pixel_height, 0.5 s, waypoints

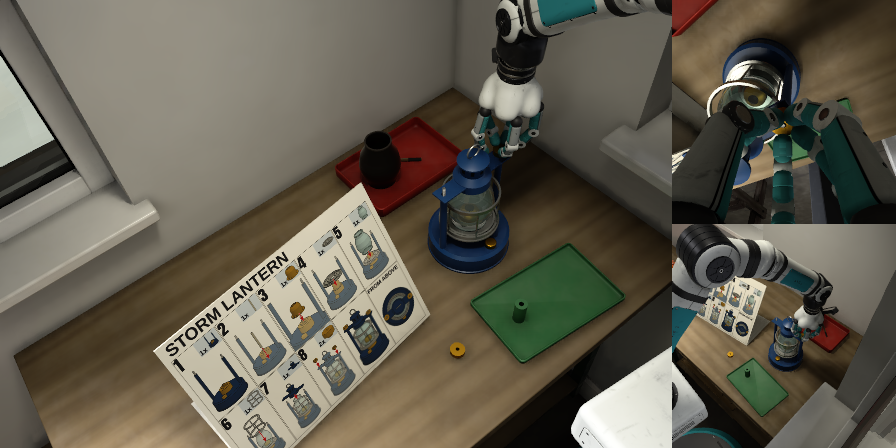R 196 837 811, -6 100 -4, 64 1 -77, 13, tips 0 -13 146, 14 -6 147, 9 12 146, -10 12 147, -27 -15 153. Base. Camera 1065, -9 78 61, 99 12 0

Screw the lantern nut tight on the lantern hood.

R500142230499501500508t500493502i502502500m502502501r499501500l508508495 B500500500
